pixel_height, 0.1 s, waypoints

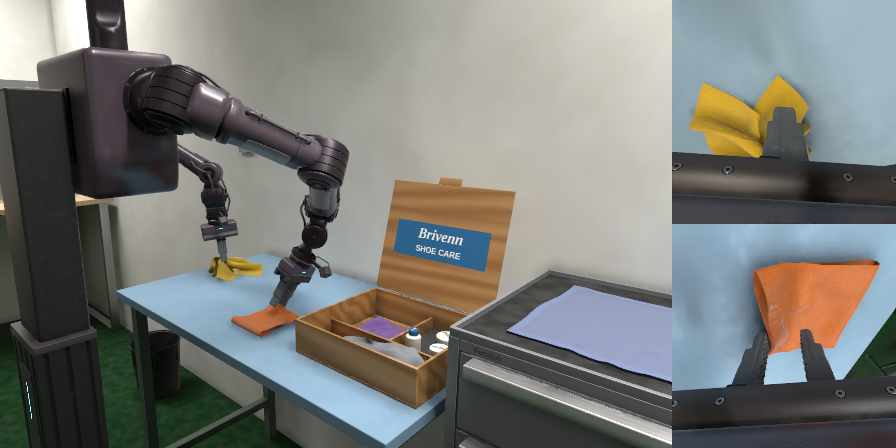R -155 474 1216, -47 88 -5, -49 -31 -82, 31. L -375 441 1530, 8 99 7, -93 10 -35, 0. Base. Camera 523, 0 21 98, 100 0 0

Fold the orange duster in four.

R276291074499506472509 L223256082 B501500500
